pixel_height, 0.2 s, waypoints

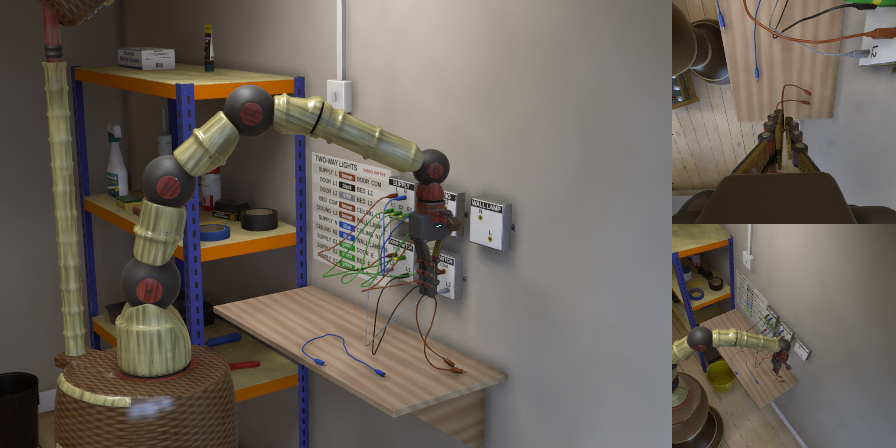R 211 631 1948, 1 100 0, 82 -1 57, 2. Base. Camera 854, 0 24 97, 100 0 0

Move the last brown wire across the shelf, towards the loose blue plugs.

R417303193500500501498 B500500500
